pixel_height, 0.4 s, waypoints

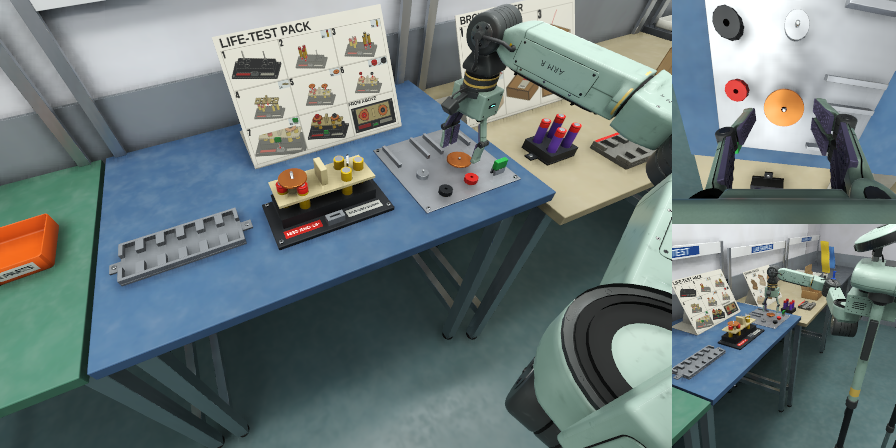R 266 468 646, 0 100 0, -51 0 86, 72. Base. Camera 517, -4 74 67, 100 5 0

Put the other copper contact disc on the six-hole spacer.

R459153030500500500500 B500499500
